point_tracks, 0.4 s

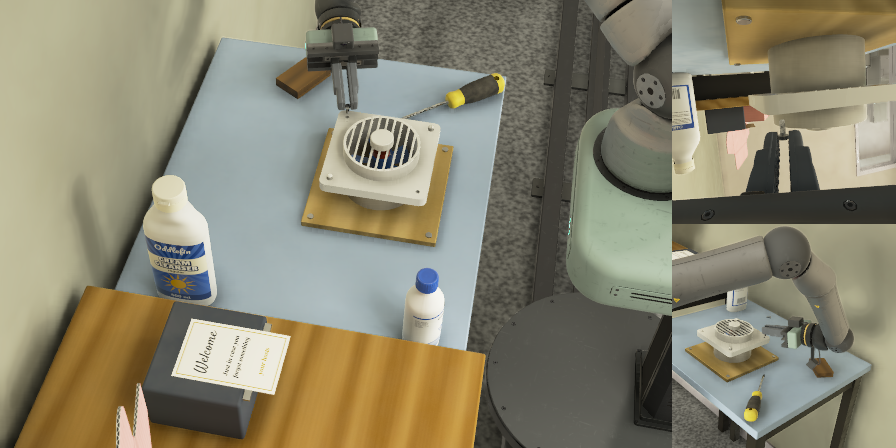R 17 -189 1582, 8 88 -46, 100 -6 6, 8. Camera 1932, 0 -64 -77
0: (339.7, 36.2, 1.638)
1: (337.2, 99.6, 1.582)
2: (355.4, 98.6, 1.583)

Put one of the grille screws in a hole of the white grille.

0: (338.3, 39.7, 1.642)
1: (339.3, 102.2, 1.584)
2: (352.3, 101.4, 1.586)
